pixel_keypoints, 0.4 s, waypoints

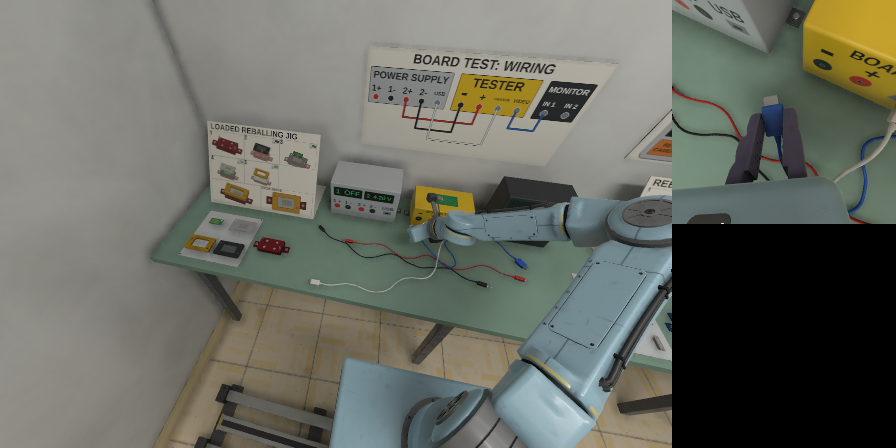R 271 14 874, -27 3 96, 91 -31 26, 20. Base. Camera 748, 0 -65 -76

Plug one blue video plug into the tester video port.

R637521474613517488622517477 B500500500
